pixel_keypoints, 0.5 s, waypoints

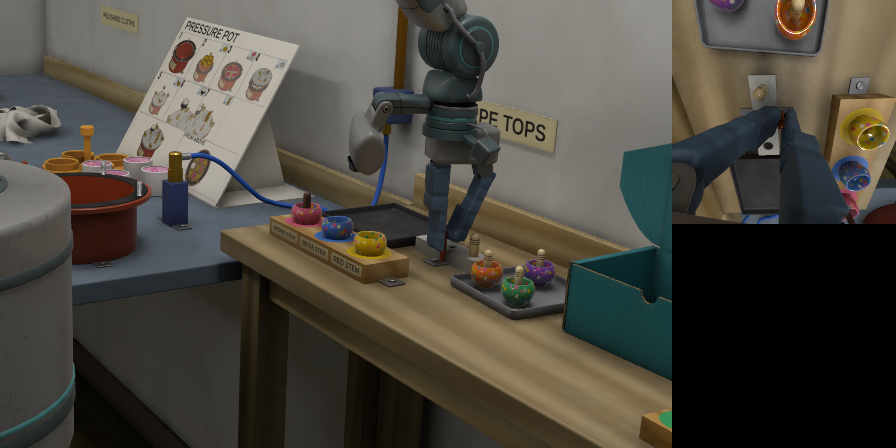R 134 19 1428, -6 96 28, -96 2 -27, 7. Camera 442, 5 -96 -28

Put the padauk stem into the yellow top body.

R611340492611480492595480493
